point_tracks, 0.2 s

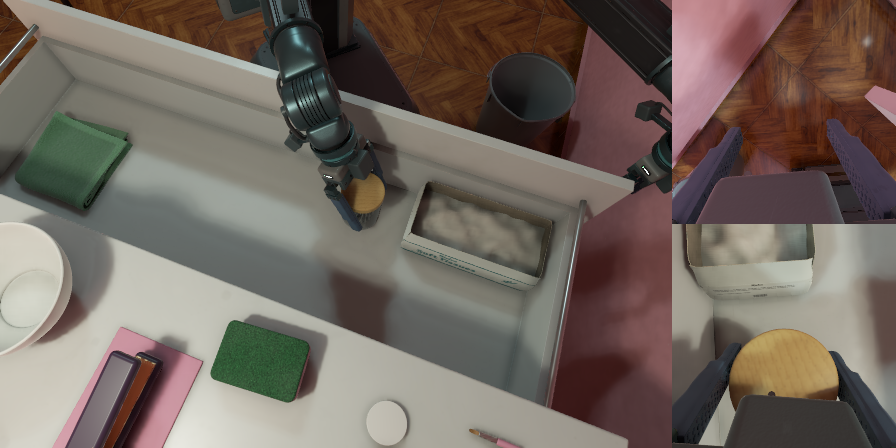R 57 -35 715, 37 54 76, -51 80 -31, 80. L 510 -51 745, 0 36 93, -91 38 -15, 80. Camera 707, 0 -37 -93
0: (343.1, 157.8, 0.624)
1: (381.1, 181.0, 0.731)
2: (353.2, 225.6, 0.699)
10: (663.1, 162.3, 0.633)
11: (591.5, 205.6, 0.737)
12: (636.0, 185.3, 0.752)

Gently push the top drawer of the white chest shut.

0: (343.5, 154.0, 0.612)
1: (382.0, 178.2, 0.719)
2: (353.7, 223.4, 0.688)
10: (669.2, 158.7, 0.622)
11: (595.7, 203.2, 0.726)
12: (640.8, 182.7, 0.741)
